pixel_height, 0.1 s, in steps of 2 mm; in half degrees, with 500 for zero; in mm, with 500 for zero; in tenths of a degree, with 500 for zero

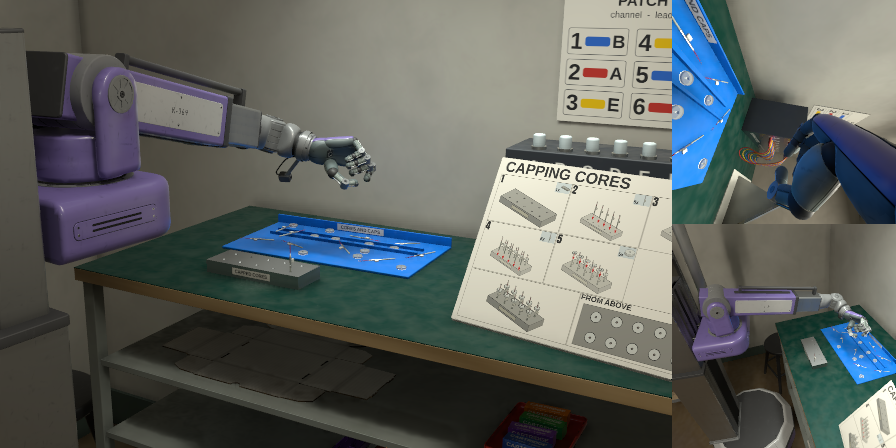R 58 372 1713, 54 49 -69, 84 -19 52, 3, tips 18 32 104, 18 63 105, 6 36 87, -9 31 78, -18 32 70. Base. Camera 1341, 0 26 97, 100 0 0

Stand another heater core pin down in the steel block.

R365192475521522494501t500500500i501500500m500500500r500500500l500500500 B500500500
